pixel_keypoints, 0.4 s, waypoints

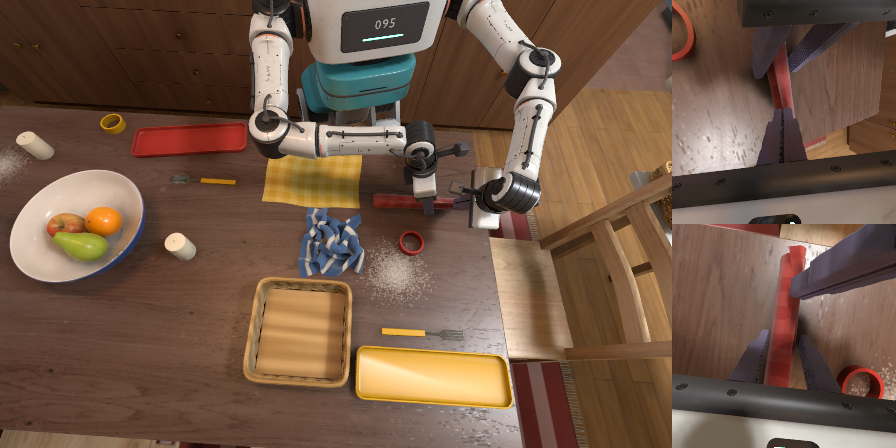R 252 -60 847, 33 42 84, -6 90 -43, 46. L 325 -54 818, 1 0 100, 6 -100 0, 2. Base. Camera 754, 2 -43 -90

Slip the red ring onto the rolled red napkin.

R587430500590453497592479503 L642462500622460500621476500
